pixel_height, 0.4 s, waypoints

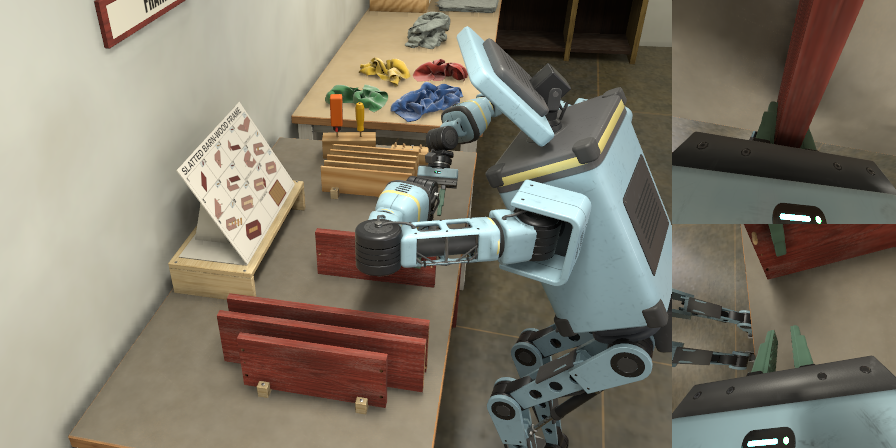R 240 1004 1586, -16 75 -64, -97 0 23, 20. L 178 1039 1403, 0 100 1, 23 -1 97, 19. Base. Camera 1117, -2 55 84, 100 3 0

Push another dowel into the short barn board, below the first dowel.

R431184110544499489500 L417259078500499500481 B500500500
